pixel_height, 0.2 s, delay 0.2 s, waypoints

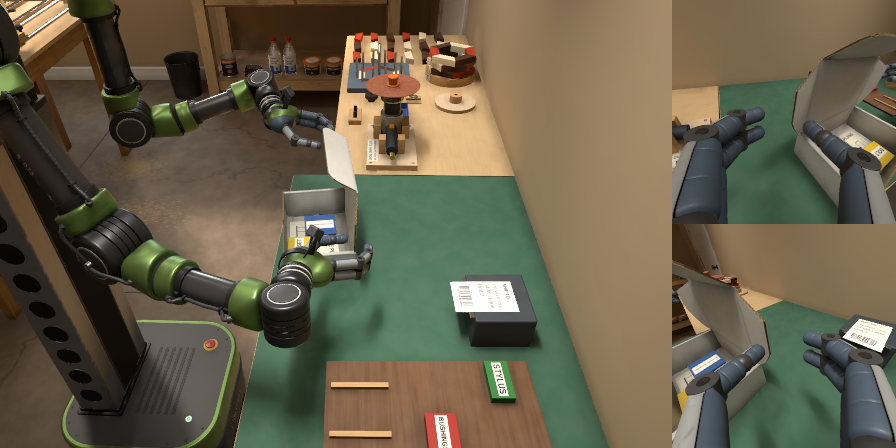R 12 647 717, 68 24 69, 71 -1 -70, 42, tips 0 -30 146, 12 29 147, -12 29 147. L -52 647 1110, 84 24 -49, -50 0 -86, 42, tips 0 30 146, 12 -29 146, -12 -29 146. Base. Camera 813, -2 64 77, 100 3 0

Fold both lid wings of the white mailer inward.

R352241165500500500498t500502500i500499500m500498500 L325140165500500501498t500497499i500501500m500501500 B501500500
